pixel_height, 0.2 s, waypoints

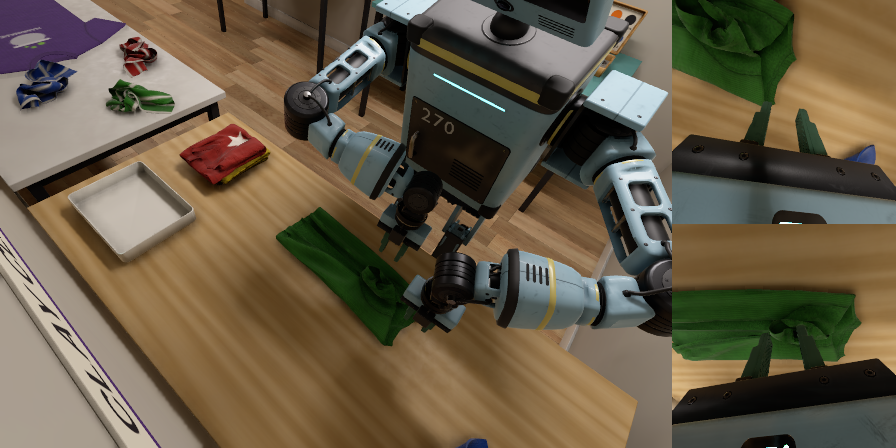R 210 733 509, -12 99 -5, 82 7 -56, 34. L 251 728 327, -2 100 7, 80 6 -59, 34. Base. Camera 844, 8 78 62, 100 -10 0

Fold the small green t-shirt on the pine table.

R401259109498515501500 L409320112500512502500 B500500500
